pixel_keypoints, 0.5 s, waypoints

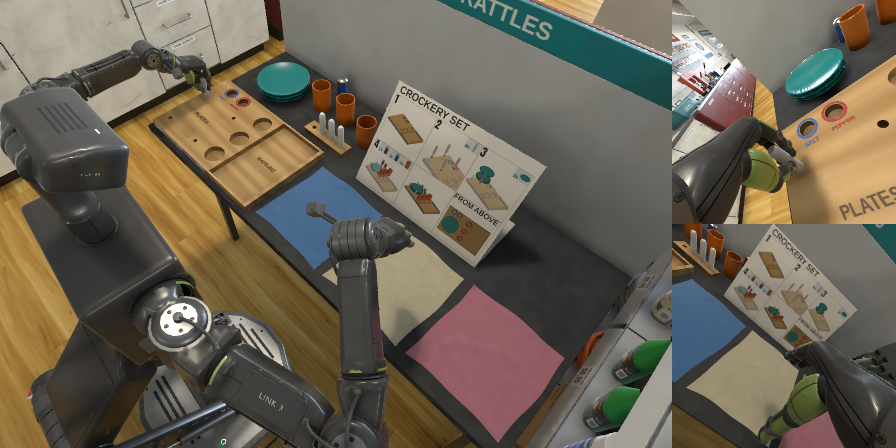R 84 64 871, -1 57 82, 65 -62 44, 96, tips 15 -12 123, 21 106 124, 4 106 125, -13 107 122, -28 104 102. L -434 -448 1388, 9 46 88, -66 69 -30, 3, tips 20 -39 123, 27 -58 126, 4 -57 124, -10 -44 55, -22 -42 50. Base. Camera 1753, 0 -57 -82

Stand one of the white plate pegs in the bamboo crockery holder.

R545492502522572501556517501 L353251501366297501369294499t499475488i494518493m501515493r500500500l501501501
